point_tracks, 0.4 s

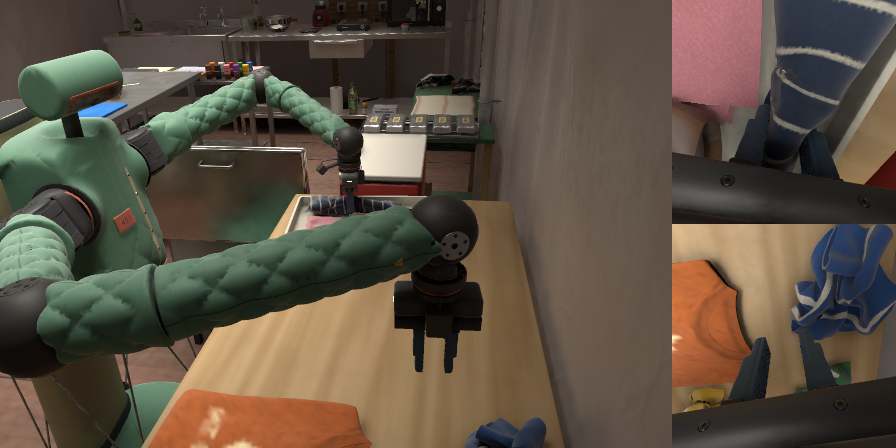R 136 192 760, 4 89 46, 99 1 -10, 29. L 44 -54 1672, 4 89 45, 1 -45 89, 28. Base. Camera 746, -4 -89 -46
0: (436.8, 289.1, 0.705)
1: (415.0, 360.0, 0.763)
2: (450.5, 361.2, 0.758)
10: (348.3, 169.0, 1.617)
11: (349.3, 202.3, 1.693)
12: (349.5, 208.9, 1.651)
base: (0.000, 0.000, 0.000)

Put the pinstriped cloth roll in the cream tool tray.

0: (436.7, 289.1, 0.705)
1: (414.9, 360.0, 0.763)
2: (450.5, 361.2, 0.758)
10: (348.2, 171.4, 1.627)
11: (349.4, 204.6, 1.701)
12: (349.5, 210.8, 1.662)
